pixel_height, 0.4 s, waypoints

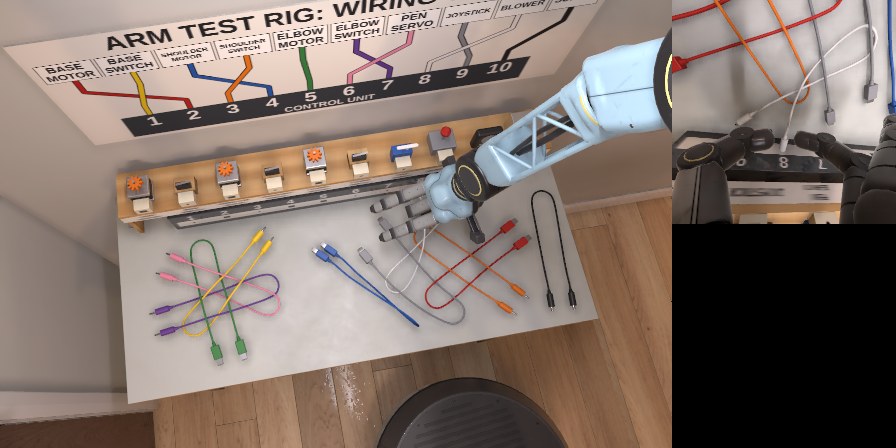R 211 1080 370, -13 99 10, -95 -9 -30, 23, tips 0 -24 158, 30 125 157, 0 23 160, -30 124 157. Base. Camera 1157, 0 96 30, 100 0 0

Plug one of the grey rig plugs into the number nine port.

R456205061497491498506t500497500i500501500m500503500r500500500 B500500500
